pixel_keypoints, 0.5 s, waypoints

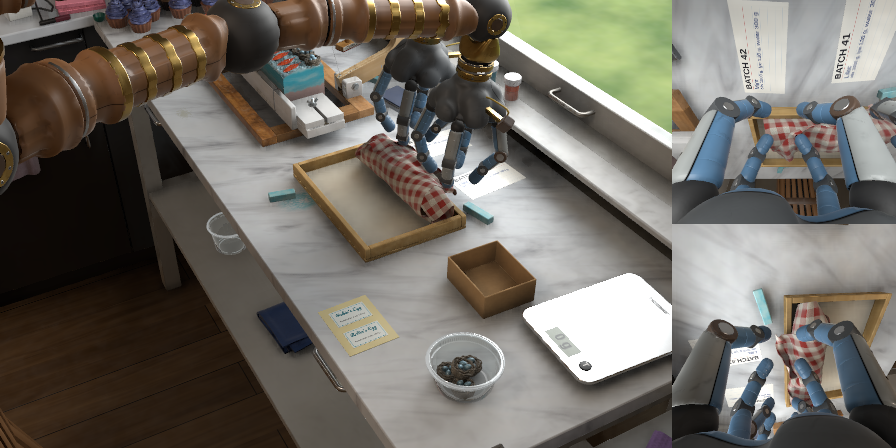R 208 -97 1573, -11 83 55, -94 -27 22, 57, tips 0 -38 179, 38 0 179, 0 38 179, -38 0 179. L 140 -182 1689, -11 83 54, 94 27 -21, 56, tips 0 38 179, 38 0 179, 0 -38 179, -38 0 179. Base. Camera 965, -4 -79 -61

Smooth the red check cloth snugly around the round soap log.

R622292470638393472593379476t500499499i501500500m500500500r500500500 L572232479589325481547314485t500500500i500500500m500500500r499499500 B500500500
